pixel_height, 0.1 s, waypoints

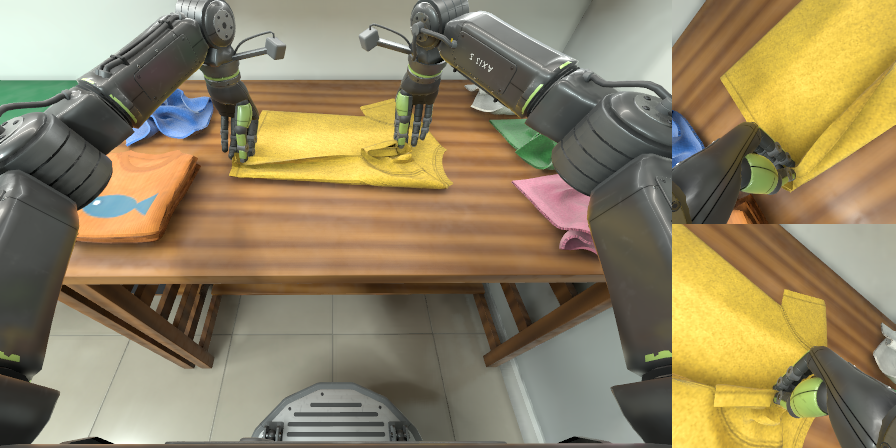R 138 367 514, -5 90 -43, 10 43 90, 0, tips 15 41 125, 22 52 126, 6 51 126, -13 47 121, -28 49 109. L -183 368 467, -6 79 -61, -8 -62 -78, 0, tips 16 -40 125, 22 -52 126, 4 -49 124, -12 -48 122, -27 -49 110. Base. Head 0 52. Camera 400, 0 78 62, 100 0 0

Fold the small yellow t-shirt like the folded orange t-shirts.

R400137034501499500500t507542474i496474487m499487493r500501500l500501500 L244153032501500500501t505457474i496526487m501509495r500500500l500499500 B500500500 E501500
